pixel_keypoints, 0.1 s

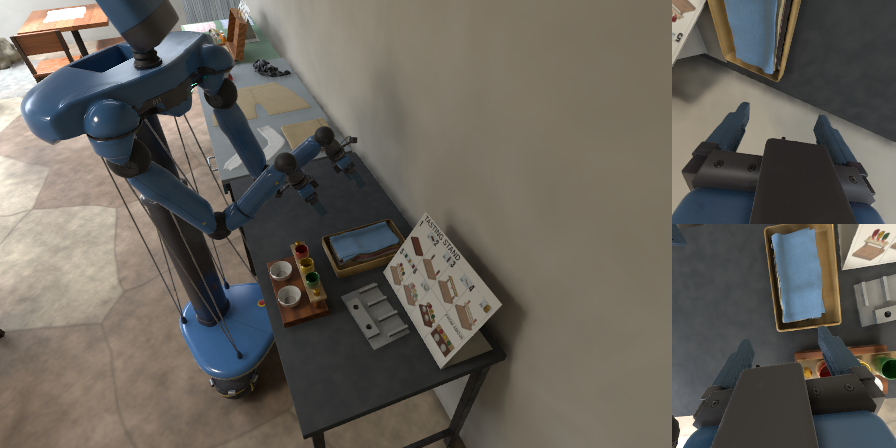R -67 -74 1472, 44 55 71, 38 61 -70, 93. L 78 -174 1594, 54 66 52, -35 -39 85, 94. Base. Camera 2015, -3 -73 -68

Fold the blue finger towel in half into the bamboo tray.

done
